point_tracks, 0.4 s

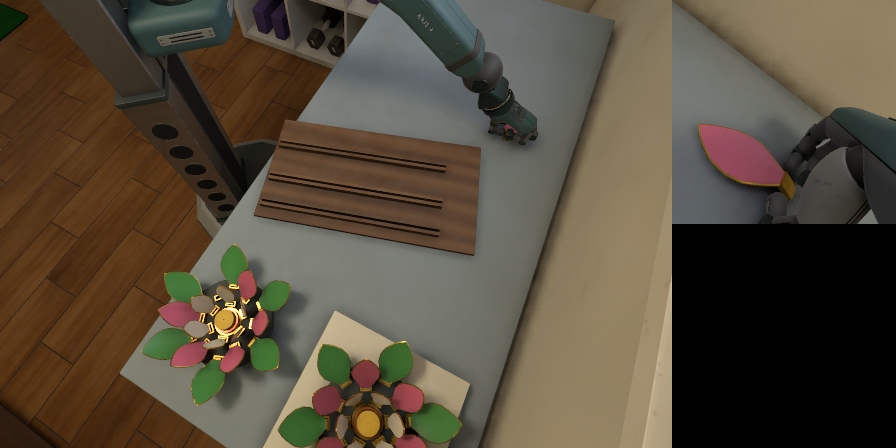R 429 -215 844, 14 28 95, 89 38 -25, 13, tips 17 27 106, 18 66 107, 6 43 74. Base. Camera 710, -4 -39 -92
0: (524.8, 108.7, 0.730)
1: (499.4, 135.3, 0.848)
2: (512.6, 139.4, 0.840)
3: (0.017, 0.027, 0.106)
4: (0.018, 0.066, 0.107)
5: (0.006, 0.043, 0.074)
base: (0.000, 0.000, 0.000)

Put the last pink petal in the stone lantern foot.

0: (524.8, 108.7, 0.730)
1: (501.1, 135.9, 0.847)
2: (510.9, 139.0, 0.841)
3: (0.017, 0.032, 0.106)
4: (0.018, 0.059, 0.107)
5: (0.006, 0.044, 0.074)
